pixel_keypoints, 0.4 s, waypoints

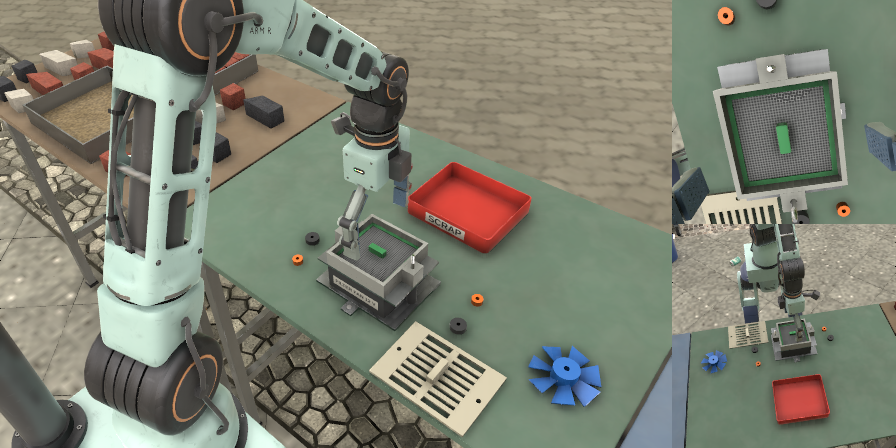R 69 8 984, 5 74 67, 57 -58 58, 138. Base. Camera 812, -6 -73 -68

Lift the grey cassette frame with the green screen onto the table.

R540459537511578541567501529
